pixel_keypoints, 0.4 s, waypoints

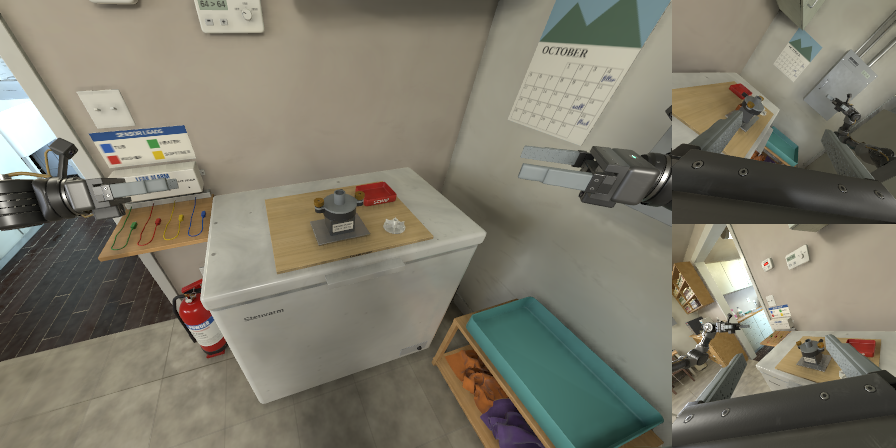R 306 -99 399, -84 -29 47, 55 -43 72, 110. L -322 -75 480, 90 -21 38, 41 15 -90, 110. Base. Camera 549, 0 -78 -62

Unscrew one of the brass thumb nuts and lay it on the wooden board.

R797428500 L250456500 B541499476
